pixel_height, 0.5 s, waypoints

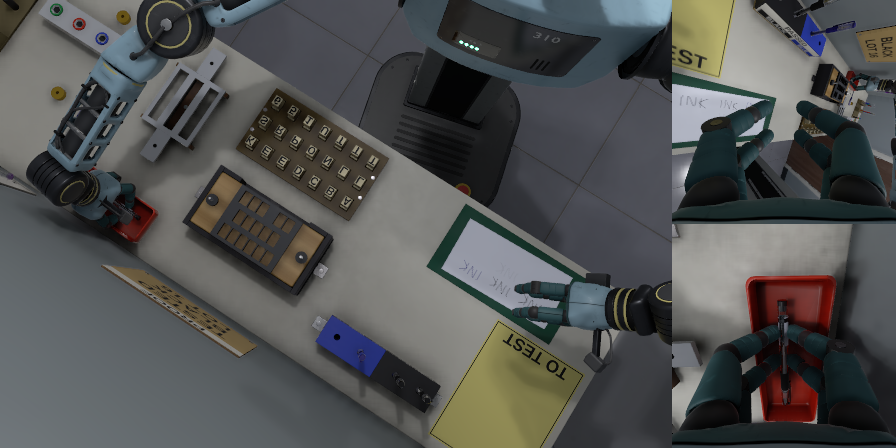R -421 1160 172, 6 100 -4, -57 1 -82, 3, tips 18 -10 130, 19 9 130, -19 10 130, -19 -10 130. L 296 990 -11, -67 74 5, -73 -67 15, 24, tips 19 20 131, 19 -20 131, -19 -20 131, -19 20 131. Base. Camera 1186, -1 99 11, 100 1 0

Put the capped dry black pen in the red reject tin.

R117203023500500500509t500495500i500504500m500504500r500495500 L528302196500500500499t500500500i500500500m500500500r500500500 B500500500
